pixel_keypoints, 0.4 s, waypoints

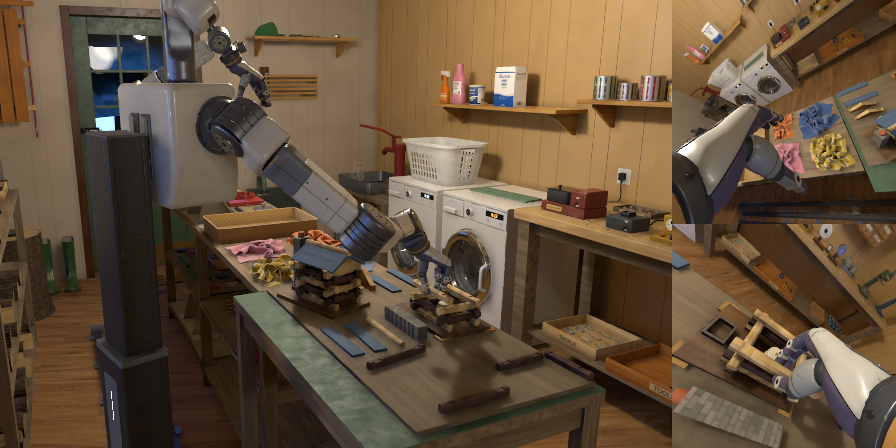R 269 181 1686, 0 97 22, 91 -9 40, 13, tips 15 32 124, 24 60 125, 6 60 125, -10 42 56, -22 41 51. L -268 -389 1965, 0 97 23, -77 15 -62, 96, tips 15 12 123, 21 -106 124, 4 -106 125, -13 -107 122, -28 -104 102. Base. Camera 685, 0 -97 -23

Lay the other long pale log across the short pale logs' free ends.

R597535501593598503599596500t502513496i499493498m499493497r500500500l501499501 L415262499401320499432319499 B500500500
